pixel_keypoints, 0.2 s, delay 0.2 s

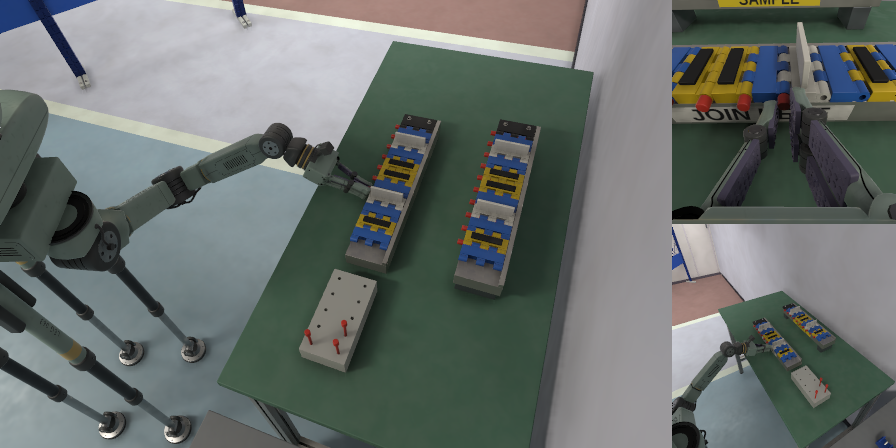R 68 -91 1279, 88 46 7, -37 78 -49, 10. Base. Camera 1035, -9 -58 -81

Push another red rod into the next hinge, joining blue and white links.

R484410500529435502523453498 B500500500
